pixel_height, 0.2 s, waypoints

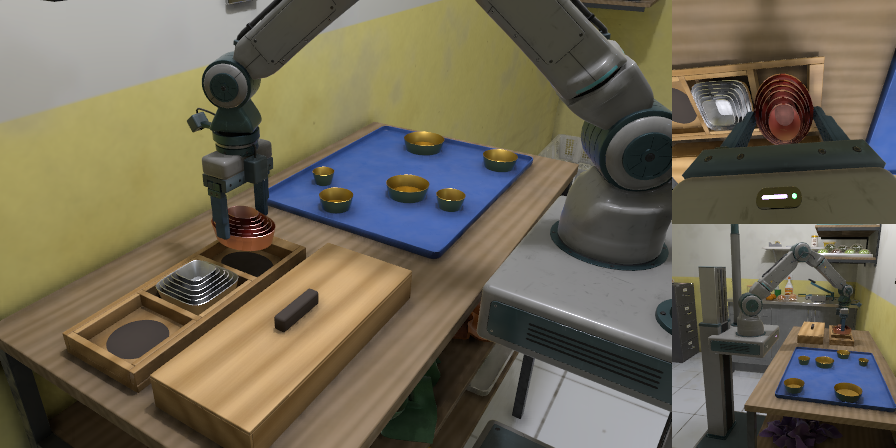R -149 443 833, 0 100 0, 54 0 84, 83. Base. Camera 540, 0 48 88, 100 0 0

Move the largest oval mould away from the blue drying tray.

R242219096500500500494 B500500500
